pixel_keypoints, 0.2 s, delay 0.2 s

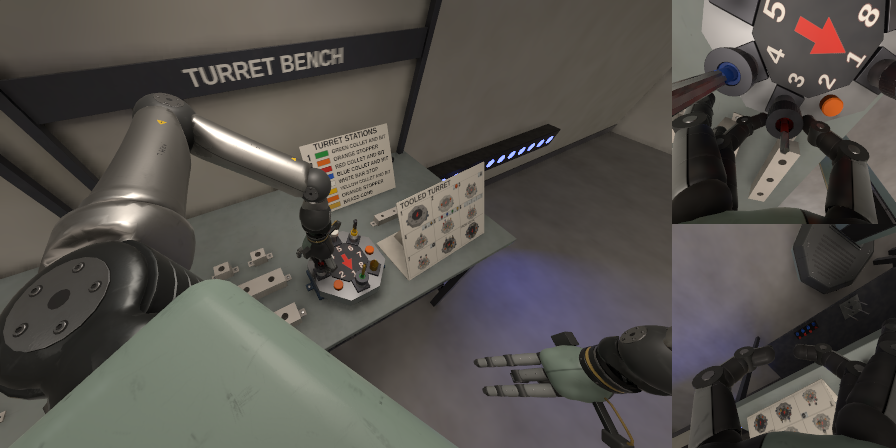R 393 314 453, -6 64 77, -100 -6 -3, 18, tips 0 -19 129, 23 102 129, 0 17 131, -23 102 129. L -48 128 713, 0 64 76, 74 51 -43, 35, tips 0 28 144, 23 -82 143, 0 -25 146, -23 -78 145. Base. Head 32 50. Camera 752, 0 -64 -77

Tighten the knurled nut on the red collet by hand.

R746718499699730499684729500t500500500i500500500m500500500r500500500 L482526499492566499476551498t500501500i500499500m500499500r500500500 B500500500
